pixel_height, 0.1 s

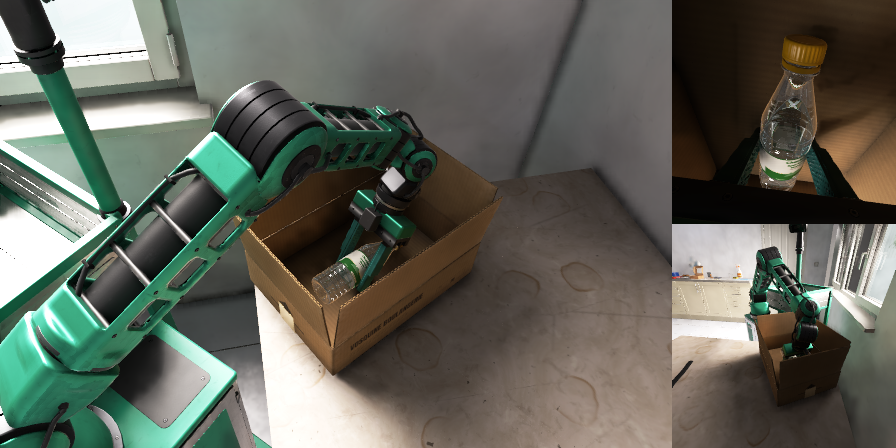R 37 834 621, -39 87 -31, 63 0 -78, 61. Camera 859, 0 74 67, 100 0 0

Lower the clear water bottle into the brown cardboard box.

R351275021500500500540
